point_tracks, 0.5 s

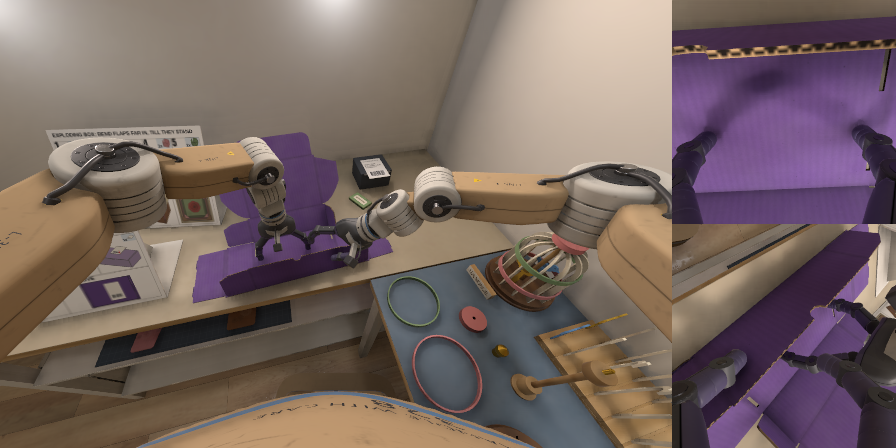R -31 64 578, -64 36 68, -72 -59 -37, 62, tips 0 -42 147, 0 37 146. L -150 80 655, 0 65 76, -96 20 -17, 121, tips 0 69 146, 0 -69 146. Base. Head 0 49. Camera 1362, 0 -66 -75
0: (355.5, 232.5, 0.496)
1: (334.3, 256.2, 0.593)
2: (310.8, 238.6, 0.563)
3: (0.000, -0.042, 0.147)
4: (0.000, 0.037, 0.146)
10: (275.4, 223.7, 0.564)
11: (259.0, 255.9, 0.643)
12: (307.4, 245.2, 0.667)
13: (0.000, 0.069, 0.146)
14: (0.000, -0.069, 0.146)
base: (0.000, 0.000, 0.000)
head: (0.000, 0.851)

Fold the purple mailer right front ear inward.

0: (379.3, 243.5, 0.489)
1: (353.3, 265.7, 0.585)
2: (331.2, 249.3, 0.555)
3: (0.000, -0.038, 0.146)
4: (0.000, 0.038, 0.146)
10: (276.2, 227.6, 0.571)
11: (262.6, 258.4, 0.651)
12: (305.4, 249.2, 0.672)
13: (0.000, 0.064, 0.148)
14: (0.000, -0.065, 0.149)
